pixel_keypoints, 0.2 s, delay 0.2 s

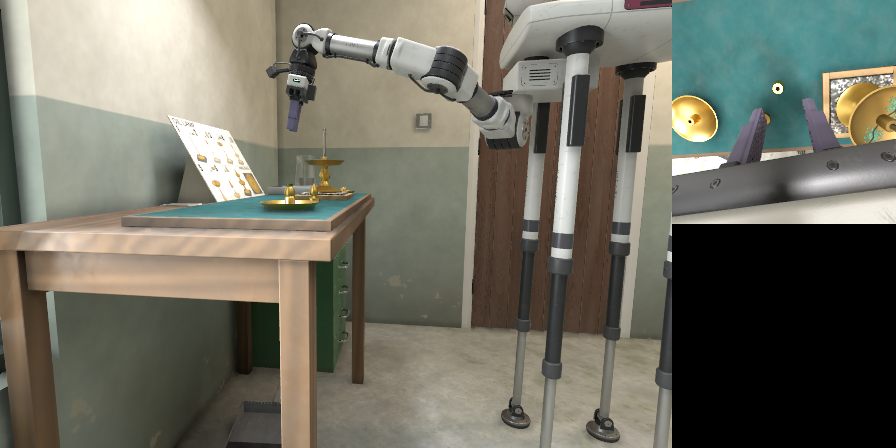R -117 -262 1052, -19 97 13, 3 -12 99, 41. Base. Camera 894, 0 -99 -12

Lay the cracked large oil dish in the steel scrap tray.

R485263553469323553471328550
